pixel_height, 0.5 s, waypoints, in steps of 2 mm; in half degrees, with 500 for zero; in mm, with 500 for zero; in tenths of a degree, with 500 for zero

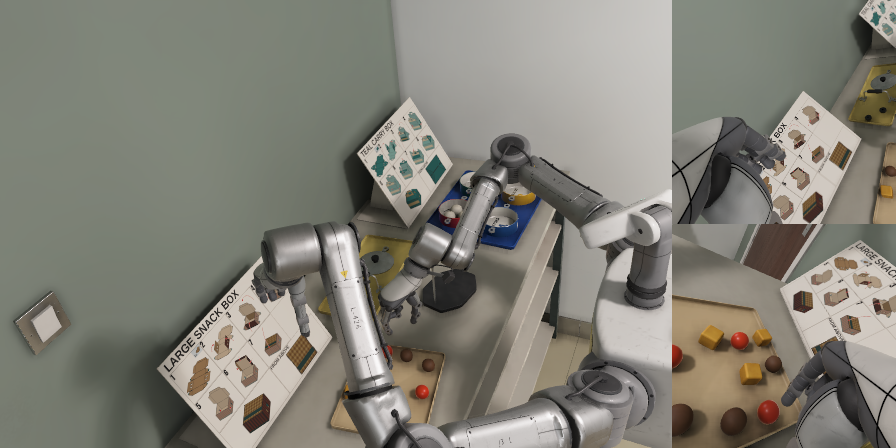R -4 1104 1125, 0 100 1, -93 1 -38, 33, tips 13 16 134, 16 85 135, 7 47 80, -10 43 71. L -195 744 829, 0 100 1, 53 0 -85, 104, tips 9 10 133, 25 -112 135, 7 -113 135, -11 -113 131. Base. Camera 1995, -9 56 82, 99 15 0

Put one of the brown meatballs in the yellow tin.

R404340435499502500501t500500500i500500500m500500500r500500500 L291308625 B500500500
